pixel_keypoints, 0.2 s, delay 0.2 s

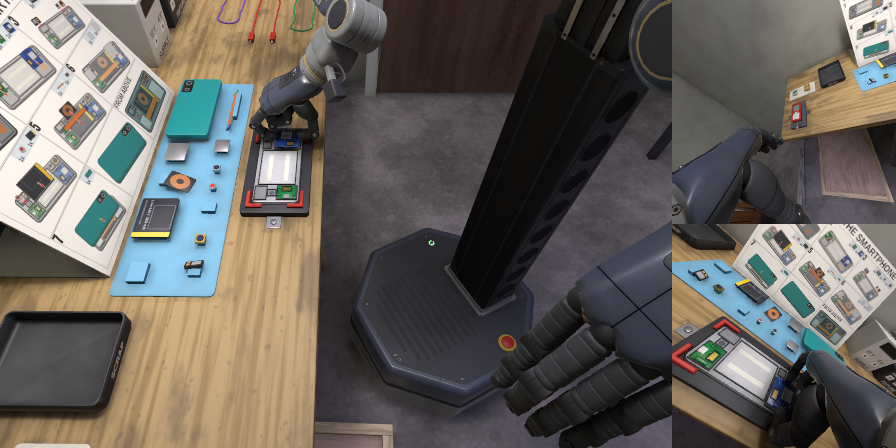R -85 -149 792, 0 59 81, -100 -1 1, 23, tips 17 21 106, 17 73 107, 6 45 63, -10 43 56, -22 42 51. L 169 85 313, 1 59 81, 89 -37 26, 96, tips 15 12 123, 21 -106 124, 4 -106 125, -13 -107 122, -28 -104 102. Base. Camera 1420, -1 -59 -81

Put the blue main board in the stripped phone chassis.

R444291509459376508444376507t500505499i501495499m500500500r500499500l500500500 L844541500798627500674735500 B500500500
